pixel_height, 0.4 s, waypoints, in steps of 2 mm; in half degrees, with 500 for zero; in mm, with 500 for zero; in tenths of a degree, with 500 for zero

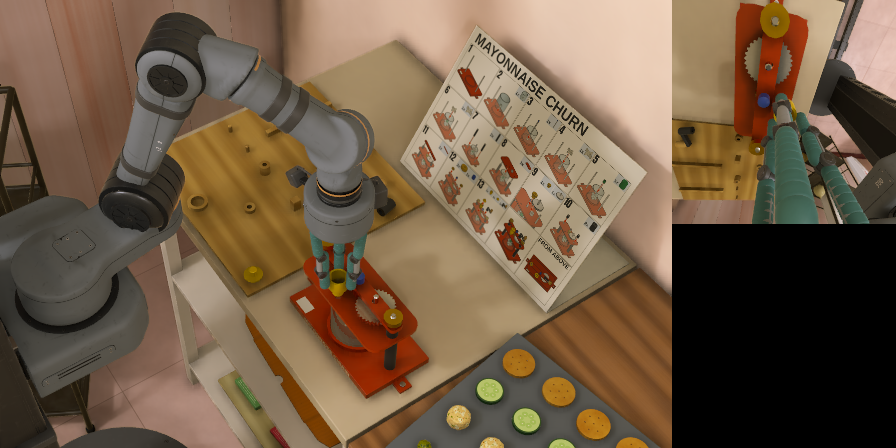R 8 1280 956, 0 100 0, -5 0 -100, 30. Base. Camera 2265, 0 77 64, 100 0 0

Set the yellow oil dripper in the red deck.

R337277488499500499495
